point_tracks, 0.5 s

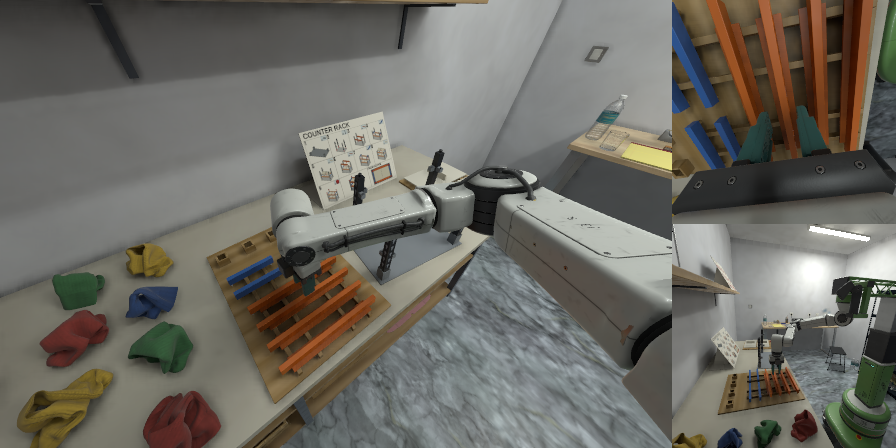R -79 146 568, 0 73 68, 62 54 -57, 34. Base. Head -37 43. Camera 595, 0 -73 -68
0: (297.7, 250.9, 0.485)
1: (297.3, 275.1, 0.583)
2: (309.0, 290.1, 0.552)
base: (0.000, 0.000, 0.000)
head: (-0.650, 0.750)

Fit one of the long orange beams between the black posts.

0: (301.4, 266.8, 0.526)
1: (300.4, 287.1, 0.623)
2: (311.5, 301.6, 0.592)
head: (-0.650, 0.747)
